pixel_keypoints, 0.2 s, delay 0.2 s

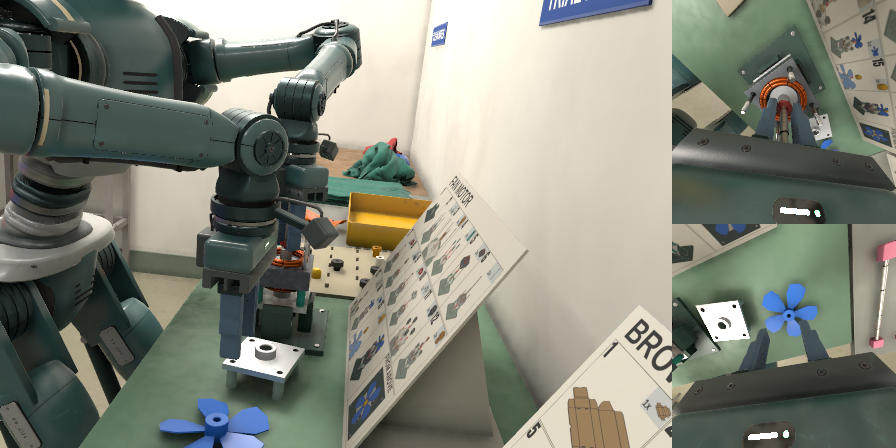R -105 120 637, -10 96 27, -14 26 -96, 43. L -74 24 901, -10 96 27, 65 27 -71, 21. Base. Camera 421, 11 -96 -27

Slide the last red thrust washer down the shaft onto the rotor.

L459406500462531494440514506 B500500500
